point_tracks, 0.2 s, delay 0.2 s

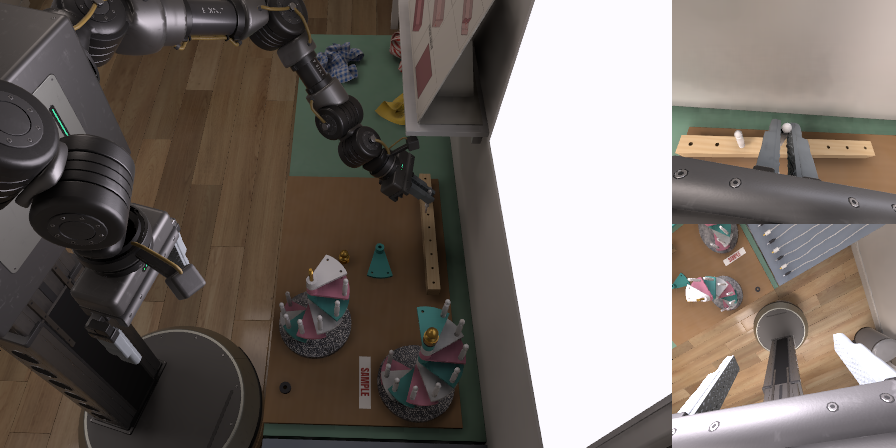R -205 93 624, 1 57 82, -29 79 -54, 110. L 213 -66 1268, 78 47 41, -20 81 -56, 9. Base. Camera 1140, -1 -57 -82
0: (119.5, 248.7, 0.525)
1: (179.8, 257.7, 0.659)
2: (125.6, 357.3, 0.589)
10: (389.0, 167.6, 1.218)
11: (426.6, 199.4, 1.260)
12: (427.9, 189.4, 1.276)
base: (0.000, 0.000, 0.000)

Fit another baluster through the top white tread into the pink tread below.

0: (119.2, 248.6, 0.525)
1: (179.6, 257.6, 0.659)
2: (125.4, 357.2, 0.589)
10: (367.3, 169.5, 1.141)
11: (407.0, 205.2, 1.180)
12: (409.2, 197.9, 1.191)
base: (0.000, 0.000, 0.001)
